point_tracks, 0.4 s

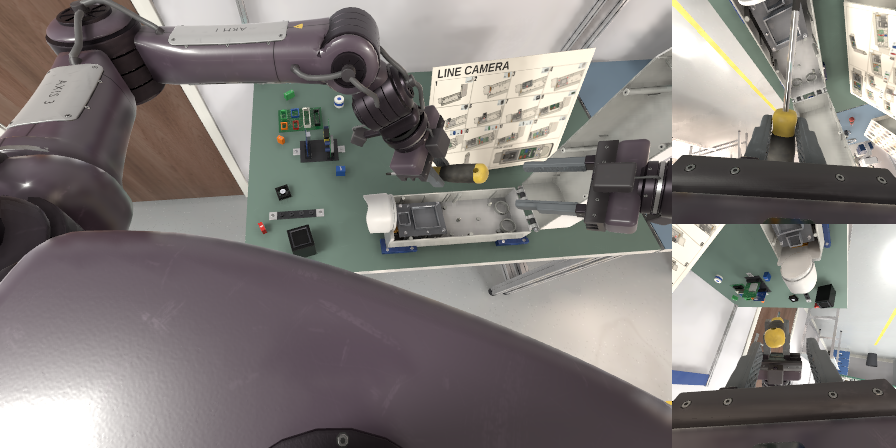R 297 -59 446, -68 -11 72, -26 96 -9, 50. L 192 -95 538, 62 36 70, 34 -92 18, 27. Base. Head 20 66. Camera 1600, 0 -40 -91
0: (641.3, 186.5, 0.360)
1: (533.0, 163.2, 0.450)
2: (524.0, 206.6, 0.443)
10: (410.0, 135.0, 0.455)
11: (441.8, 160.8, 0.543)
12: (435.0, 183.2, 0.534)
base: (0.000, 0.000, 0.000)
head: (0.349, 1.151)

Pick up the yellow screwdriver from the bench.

0: (605.5, 172.3, 0.380)
1: (507.7, 151.5, 0.466)
2: (499.5, 193.8, 0.462)
10: (409.6, 135.0, 0.454)
11: (441.0, 163.0, 0.541)
12: (435.5, 181.2, 0.534)
